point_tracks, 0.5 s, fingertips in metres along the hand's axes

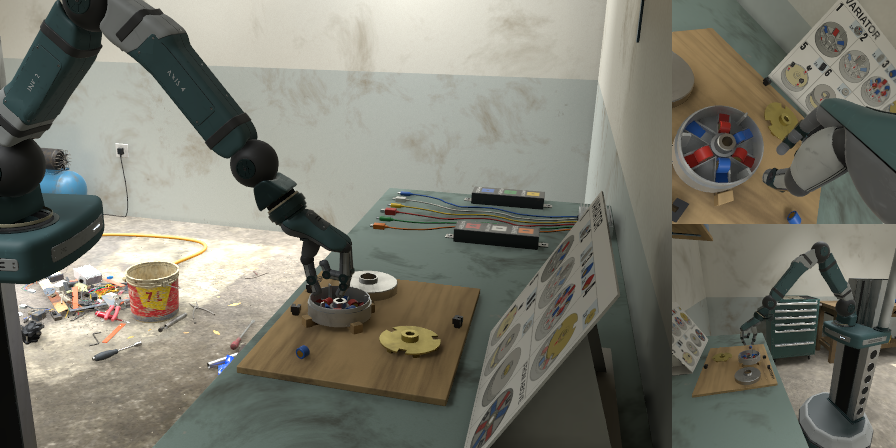R -12 106 1212, 1 95 30, 96 7 -27, 12, tips 15 28 125, 15 66 126, 7 44 72. Base. Camera 1382, 0 -95 -31
0: (326.4, 217.6, 1.176)
1: (318.2, 286.8, 1.216)
2: (337.1, 288.6, 1.208)
3 thumb: (0.015, 0.028, 0.125)
4 index: (0.015, 0.066, 0.126)
5 middle: (0.007, 0.044, 0.072)
base: (0.000, 0.000, 0.000)

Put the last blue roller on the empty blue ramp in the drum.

0: (291.2, 255.0, 1.085)
1: (289.5, 322.8, 1.142)
2: (306.2, 328.5, 1.123)
3 thumb: (0.015, 0.027, 0.125)
5 middle: (0.007, 0.044, 0.074)
